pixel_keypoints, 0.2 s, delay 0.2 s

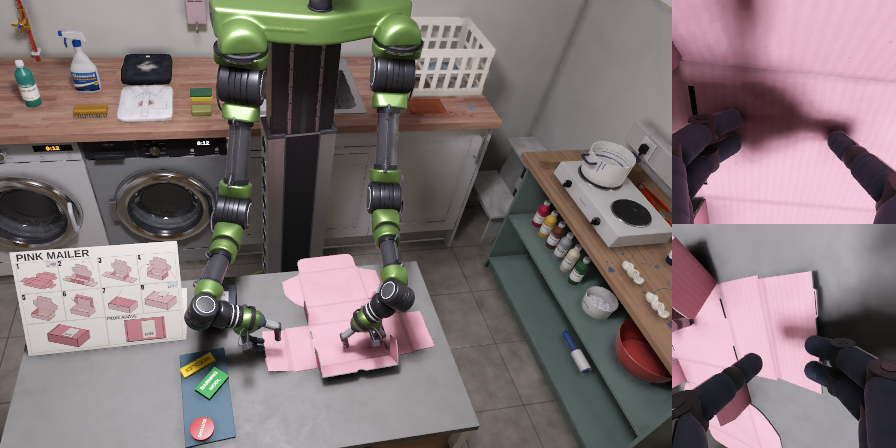R -191 329 1472, 39 59 70, -90 39 18, 34, tips 0 -26 145, 12 25 146, -12 24 146. L 75 351 1556, -9 67 73, -97 11 -23, 70, tips 0 45 145, 12 -42 146, -12 -42 147. Base. Camera 1354, 9 -71 -70

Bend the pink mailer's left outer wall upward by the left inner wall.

R409656518440678517422689517t500500500i500500500m500500500 L529645505507680505539672506t500503500i500501501m500500500 B500500500
